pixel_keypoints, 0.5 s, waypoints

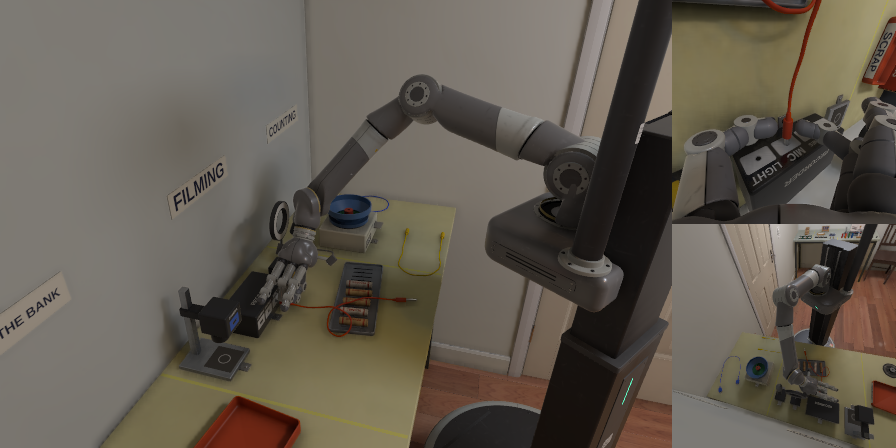R -128 211 1267, -22 97 -11, -24 -16 -96, 22, tips 0 -20 157, 30 107 170, 0 25 159, -30 113 167. Base. Camera 834, -1 -87 -49

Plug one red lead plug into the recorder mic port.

R461551497454617500448617494t500497500i500518487m500497501r500513489 B500500500
